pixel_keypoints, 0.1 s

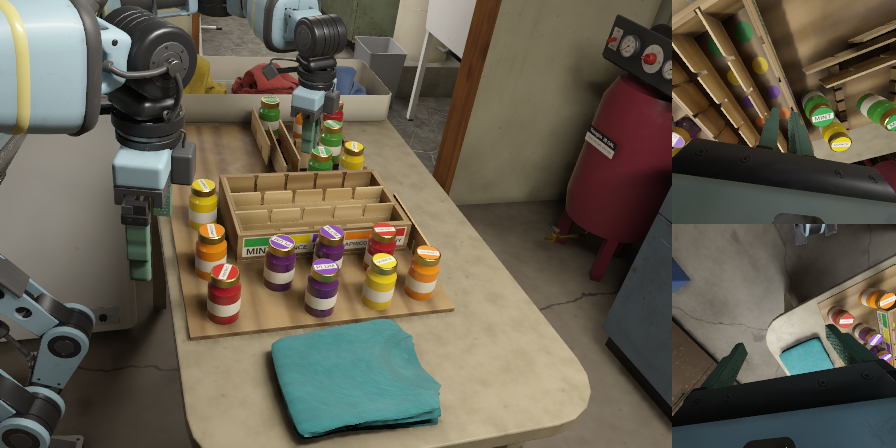R -203 12 709, -13 82 56, -4 -56 83, 110. L -51 -152 1221, -11 82 56, 32 -50 80, 14. Base. Camera 1470, 13 -82 -55

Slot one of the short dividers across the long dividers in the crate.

R314370500 L476281519474364517465373519 B500500500
